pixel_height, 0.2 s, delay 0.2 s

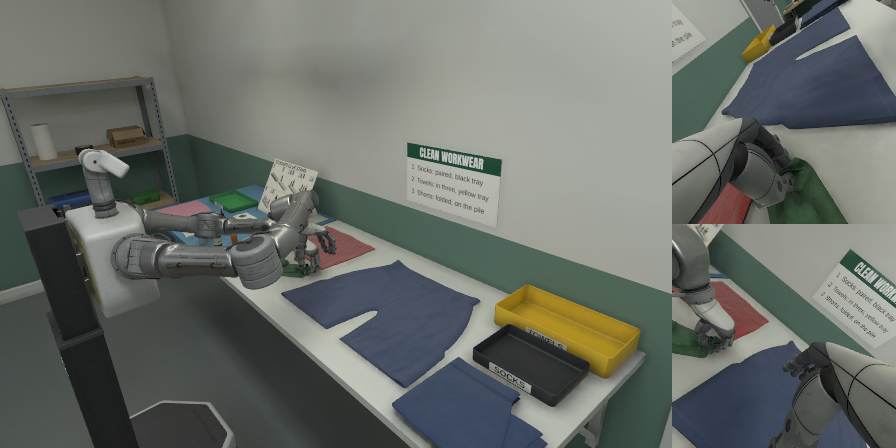R -113 660 1328, 0 100 1, 72 0 69, 104, tips 9 -10 133, 25 111 135, 6 113 135, -12 113 132. L -172 836 1556, -10 99 4, -94 -10 33, 6, tips 18 -44 131, 24 -65 134, 6 -67 134, -11 -65 131. Base. Camera 851, -2 38 92, 100 6 0

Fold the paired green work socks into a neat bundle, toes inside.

R314255191t500500500i500502500m500500500r500500500 L304270013500500502494t499497500i500503500m500502500r500501500 B500500500
